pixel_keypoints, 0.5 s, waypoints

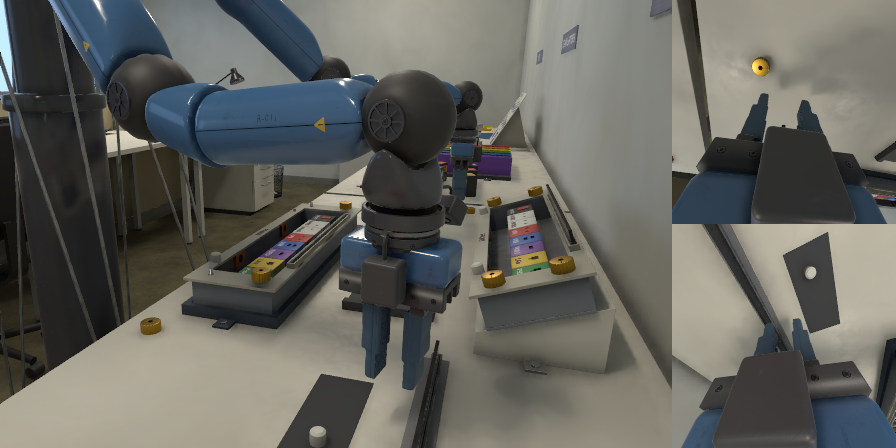R 54 130 472, -2 96 28, -88 -15 46, 26. L 295 -76 1241, -1 96 27, -18 26 -95, 44. Base. Camera 1118, 2 -96 -27

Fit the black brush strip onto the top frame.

R596550431614753442562740426 L624378500621456500620448500 B500500500
